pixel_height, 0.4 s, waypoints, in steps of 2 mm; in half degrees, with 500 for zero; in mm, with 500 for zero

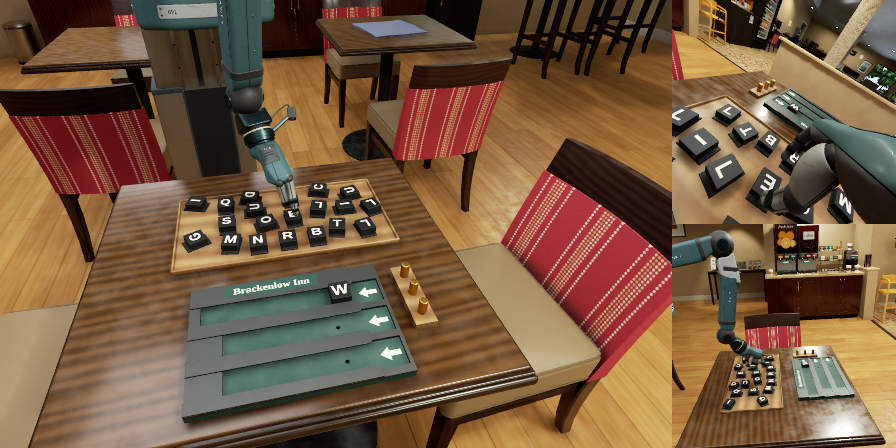R -93 512 722, 22 97 6, 30 -1 -95, 32, tips 15 14 124, 15 79 125, 6 44 74. Camera 1328, 1 62 78, 100 -1 0

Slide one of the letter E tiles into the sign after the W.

R290202406500500500501t500499500i500500500m500500500
